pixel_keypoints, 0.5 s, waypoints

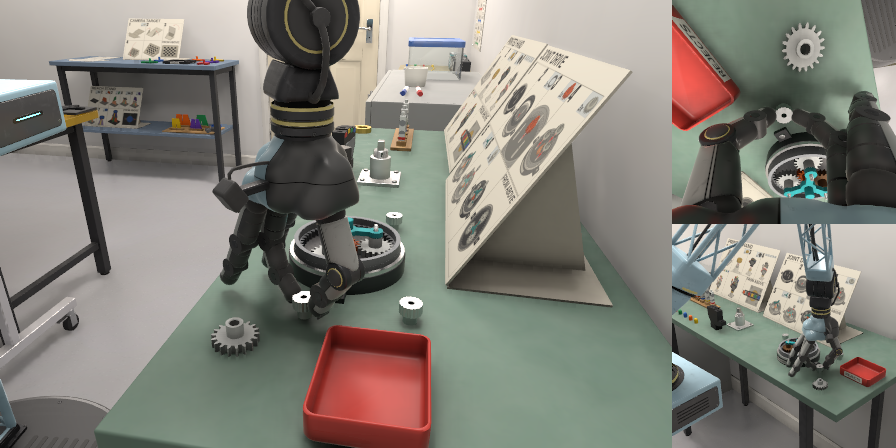R -34 74 530, -1 92 40, -73 -29 62, 19, tips 0 -22 174, 30 98 176, 0 20 177, -30 96 177. Camera 313, 1 -92 -40

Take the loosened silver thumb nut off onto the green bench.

R467445500483609497455587502t500499500i500505497m500502500r500502499
